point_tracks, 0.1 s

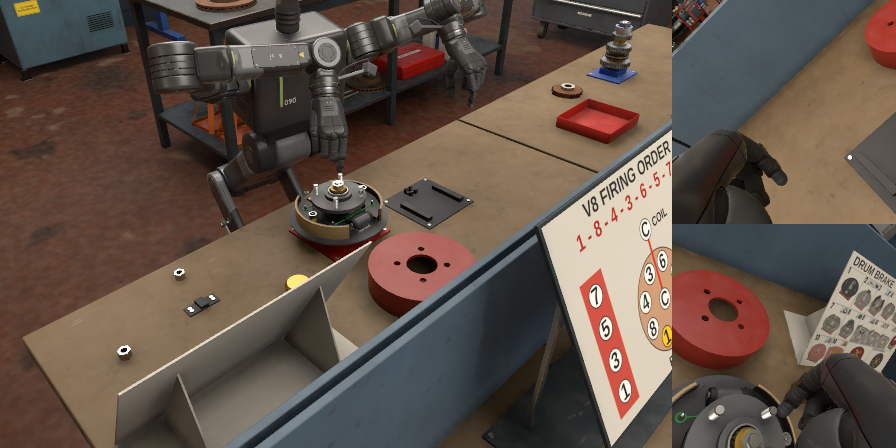R 4 -135 1276, 3 82 57, 14 56 -82, 16, tips 15 25 125, 16 69 126, 6 43 74, -10 41 66, -21 39 59. L 307 -311 1450, 2 81 58, -57 -47 67, 31, tips 15 -15 125, 15 -78 125, 6 -43 74, -10 -40 66, -22 -39 60. Base. Camera 1639, -3 -81 -58
0: (335.1, 109.2, 1.207)
1: (335.5, 156.9, 1.291)
2: (337.8, 164.8, 1.261)
3: (0.015, 0.025, 0.125)
4: (0.016, 0.069, 0.126)
5: (0.006, 0.043, 0.074)
6: (-0.010, 0.041, 0.066)
7: (-0.021, 0.039, 0.059)
10: (465.0, 48.7, 1.380)
11: (452.5, 93.4, 1.467)
12: (467.3, 100.1, 1.433)
13: (0.015, -0.015, 0.125)
14: (0.015, -0.078, 0.125)
15: (0.006, -0.043, 0.074)
16: (-0.010, -0.040, 0.066)
17: (-0.022, -0.039, 0.060)
base: (0.000, 0.000, 0.000)

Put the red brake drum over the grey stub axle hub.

0: (334.4, 108.7, 1.208)
1: (334.8, 156.3, 1.291)
2: (337.1, 164.2, 1.262)
4: (0.015, 0.068, 0.126)
10: (464.2, 48.2, 1.381)
11: (451.9, 92.9, 1.468)
12: (466.5, 99.5, 1.434)
13: (0.015, -0.015, 0.124)
16: (-0.010, -0.041, 0.066)
17: (-0.021, -0.039, 0.060)
base: (0.004, 0.001, 0.000)
